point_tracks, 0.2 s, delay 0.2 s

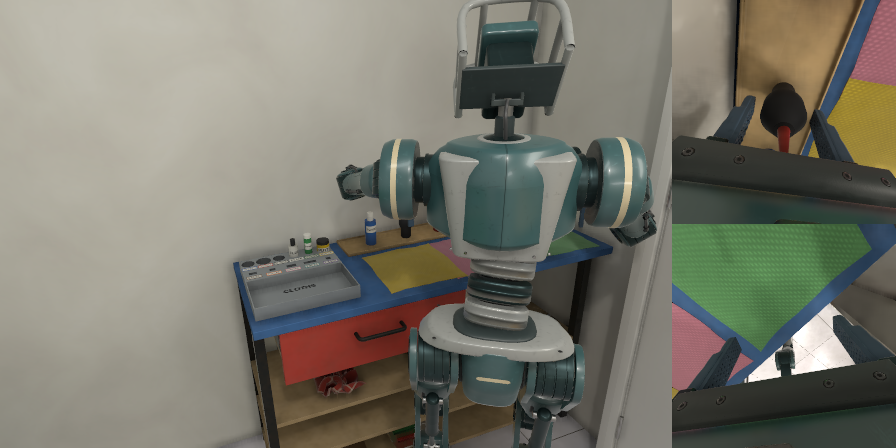R 707 -6 1452, 6 93 37, 96 4 -27, 110. L 250 -15 1638, 7 93 37, 31 33 -89, 66. Base. Camera 685, -6 -93 -37
0: (563.4, 184.9, 1.407)
1: (536.5, 220.4, 1.469)
2: (581.5, 222.1, 1.434)
10: (404.6, 186.5, 1.594)
11: (410.4, 222.7, 1.600)
12: (399.7, 214.9, 1.676)
base: (0.000, 0.000, 0.000)

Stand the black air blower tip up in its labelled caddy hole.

0: (563.5, 184.9, 1.406)
1: (536.6, 220.3, 1.469)
2: (581.6, 222.0, 1.434)
10: (404.6, 186.5, 1.594)
11: (410.1, 222.5, 1.602)
12: (400.0, 215.1, 1.675)
